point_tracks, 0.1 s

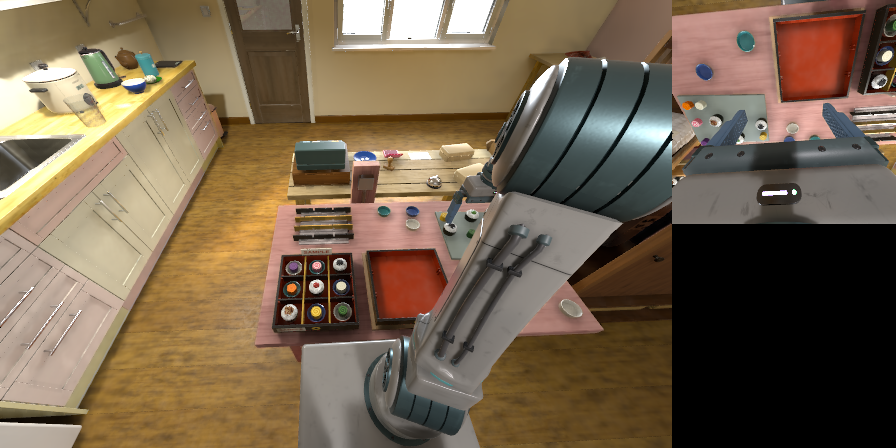R 358 -18 625, 0 66 75, -100 4 -4, 110. Base. Camera 1570, 0 -66 -75
0: (493.6, 179.8, 0.535)
1: (494.9, 215.3, 0.627)
2: (446.6, 217.2, 0.622)
base: (0.000, 0.000, 0.000)

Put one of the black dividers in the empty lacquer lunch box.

0: (486.5, 180.6, 0.543)
1: (488.8, 215.5, 0.635)
2: (441.1, 217.4, 0.630)
